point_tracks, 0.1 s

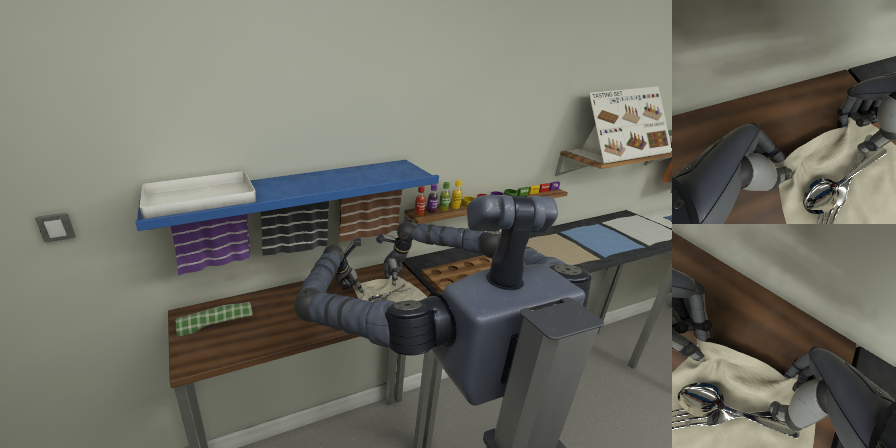R 219 226 1627, 0 100 -3, -31 3 95, 16, tips 15 25 124, 15 68 125, 6 44 74, -10 40 66, -22 39 60. L 94 248 1583, 61 77 18, 26 2 -97, 0, tips 12 -42 125, 17 -51 126, 6 -45 63, -10 -43 56, -22 -42 51. Base. Camera 1816, -1 -89 -45
0: (390.3, 249.8, 1.631)
1: (392.6, 280.8, 1.611)
2: (388.6, 279.8, 1.644)
3: (0.015, 0.025, 0.124)
4: (0.015, 0.068, 0.125)
5: (0.006, 0.044, 0.074)
6: (-0.010, 0.040, 0.066)
7: (-0.022, 0.039, 0.060)
10: (340.5, 264.0, 1.561)
11: (360.4, 288.1, 1.573)
12: (358.7, 287.2, 1.592)
13: (0.012, -0.042, 0.125)
14: (0.017, -0.051, 0.126)
15: (0.006, -0.045, 0.063)
16: (-0.010, -0.043, 0.056)
17: (-0.022, -0.042, 0.051)
base: (0.000, 0.000, 0.000)

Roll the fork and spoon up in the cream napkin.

0: (392.7, 249.3, 1.633)
1: (395.3, 280.1, 1.615)
2: (391.3, 279.1, 1.649)
7: (-0.022, 0.040, 0.060)
10: (340.6, 264.0, 1.561)
11: (360.4, 288.0, 1.573)
12: (358.7, 287.1, 1.592)
13: (0.019, -0.074, 0.109)
14: (0.023, -0.019, 0.108)
17: (-0.021, -0.041, 0.051)
